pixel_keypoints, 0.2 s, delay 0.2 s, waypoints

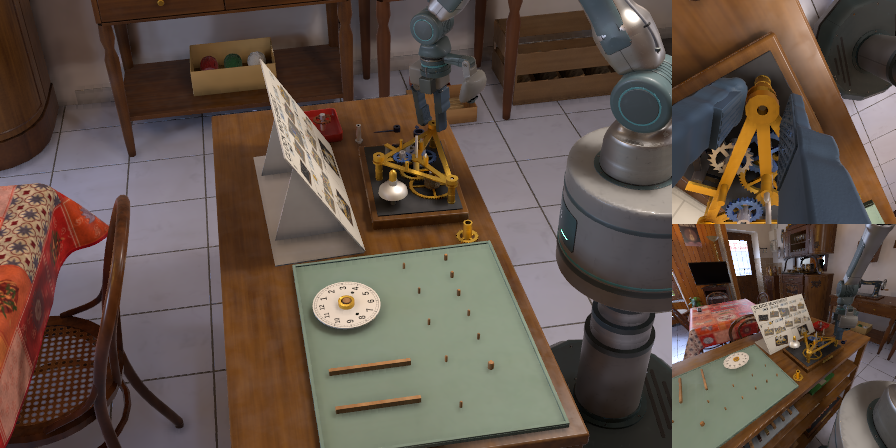R 241 -232 2146, 13 82 55, 77 27 -58, 31. Base. Camera 1242, -5 -79 -61

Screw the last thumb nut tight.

R598279501592350497613342513 B500501500
